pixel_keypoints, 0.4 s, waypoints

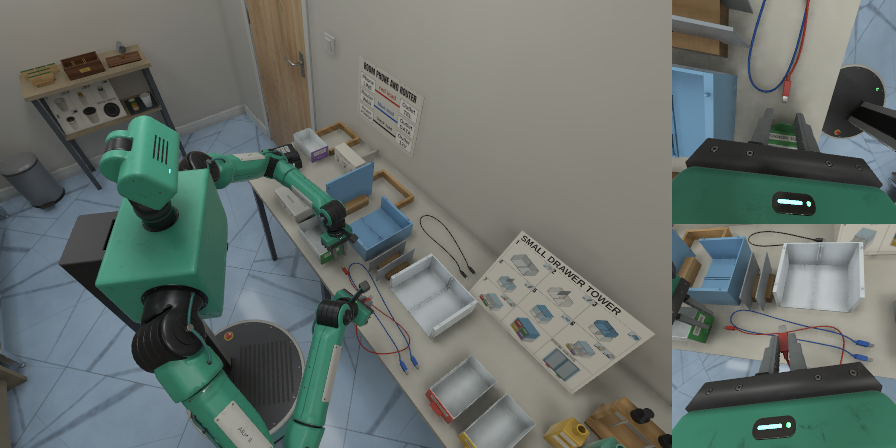R 92 239 1099, 48 3 88, 75 50 -43, 13. L 14 116 1348, 12 74 66, -83 44 -34, 32. Base. Camera 1190, -2 -63 -77

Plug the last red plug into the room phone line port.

R511625500526612497531617502 L500528532499565531509555531
